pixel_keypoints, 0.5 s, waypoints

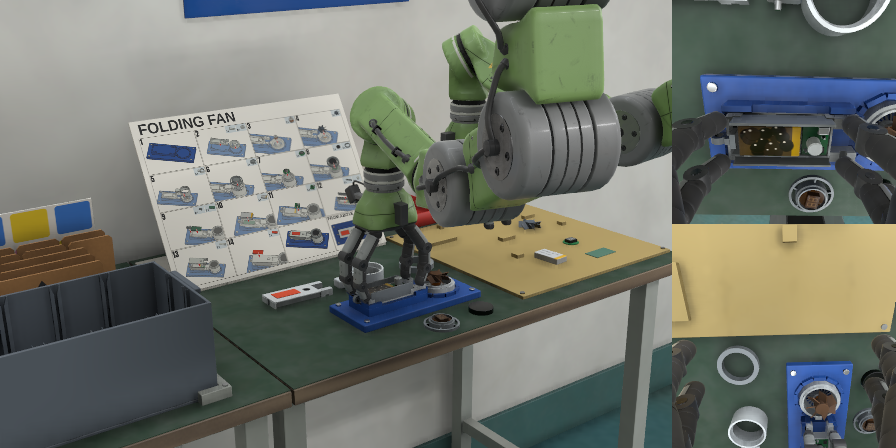R 217 -26 1461, 3 95 31, 54 25 -80, 126, tips 18 -74 146, 18 74 147, -18 74 147, -18 -74 147. L 76 88 1336, 4 95 32, 83 -20 51, 86, tips 18 51 147, 18 -51 146, -18 -51 147, -18 50 146. Base. Camera 1327, -3 -95 -31

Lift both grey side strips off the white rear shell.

R630370500t500500500i500499500m500499500r500500500 L547471500575572499521595500t500499500i500500500m500500500r500501500 B500500500
